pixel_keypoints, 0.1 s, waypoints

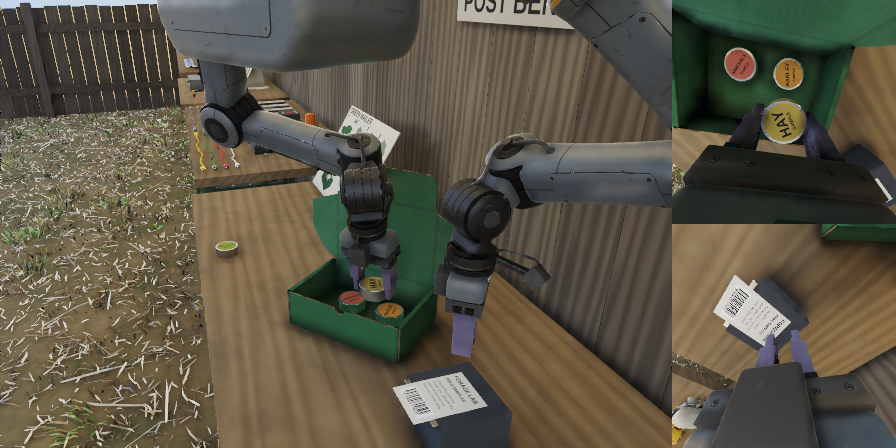R 189 172 764, 2 92 39, 36 -37 85, 22. L 73 115 973, 13 82 55, 84 21 -51, 56. Base. Camera 611, -2 -92 -40

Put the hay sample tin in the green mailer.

R633565499624685501628661500 L533575536554655536523638532 B500500500
